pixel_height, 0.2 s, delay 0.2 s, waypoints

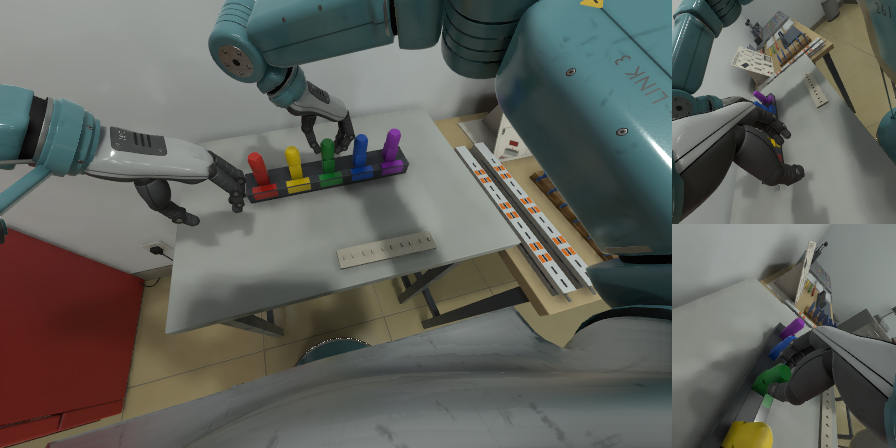R -19 328 376, -1 100 0, 98 1 18, 25, tips 14 27 124, 24 66 126, 6 67 125. L -177 270 178, 0 100 0, -88 0 -48, 45, tips 15 -17 124, 23 -77 125, 6 -77 125. Base. Camera 422, 0 87 50, 100 0 0

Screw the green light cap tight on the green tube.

R326145095500423500507t500497500i500504500m500504500 L212209152500500500499t501500500i500499500m500501500 B500500500
